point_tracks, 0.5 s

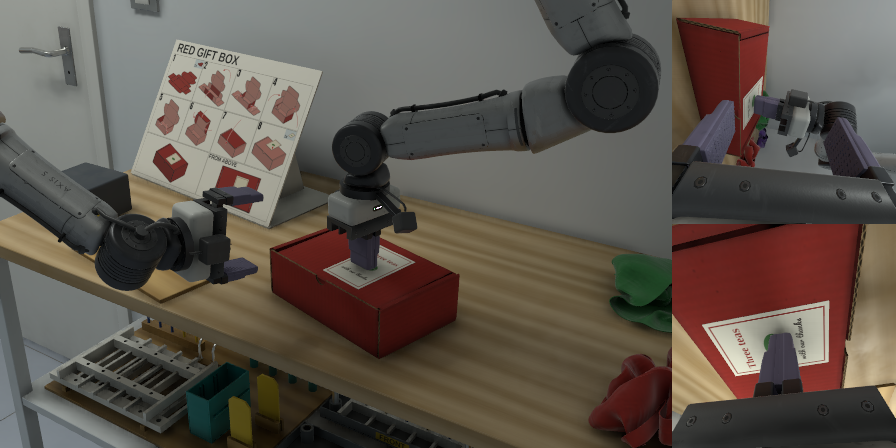R 40 48 1161, 0 91 42, -76 27 -59, 0. L -124 10 1104, 75 -15 65, 11 -94 -33, 94. Base. Camera 1472, 0 -91 -42
0: (363.8, 178.5, 1.111)
1: (367.9, 254.1, 1.167)
2: (357.6, 258.2, 1.155)
10: (167.5, 244.5, 1.026)
11: (247.6, 190.7, 1.085)
12: (241.9, 268.4, 1.123)
base: (0.000, 0.000, 0.000)

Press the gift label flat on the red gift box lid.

0: (350.7, 190.8, 1.101)
1: (355.5, 266.4, 1.156)
2: (344.9, 270.8, 1.144)
10: (167.6, 244.5, 1.026)
11: (247.7, 190.7, 1.085)
12: (242.0, 268.5, 1.123)
